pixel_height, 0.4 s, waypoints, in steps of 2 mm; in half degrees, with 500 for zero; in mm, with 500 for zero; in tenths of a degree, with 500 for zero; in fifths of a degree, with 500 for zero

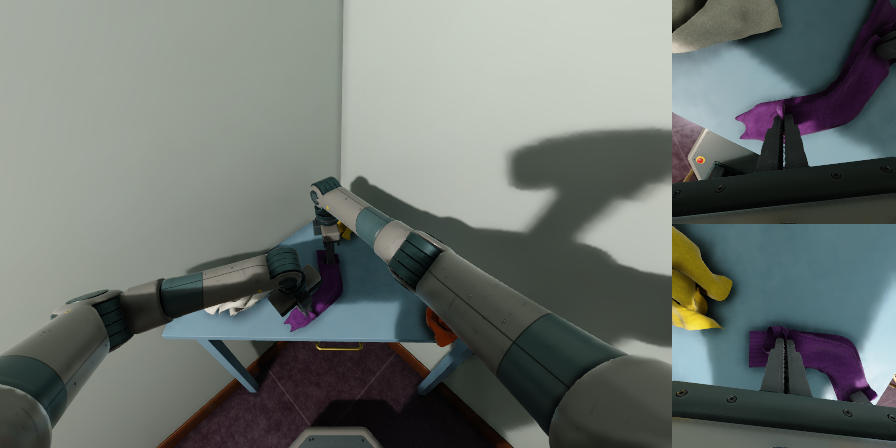R -18 774 528, 3 99 -14, 17 -15 -97, 3. L -83 775 355, 10 99 9, 74 -14 66, 4. Base. Head 0 49. Camera 1598, 0 75 66, 100 0 0

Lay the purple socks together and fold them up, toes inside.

R328259411498500500500 L305307411502500498498 B500501500
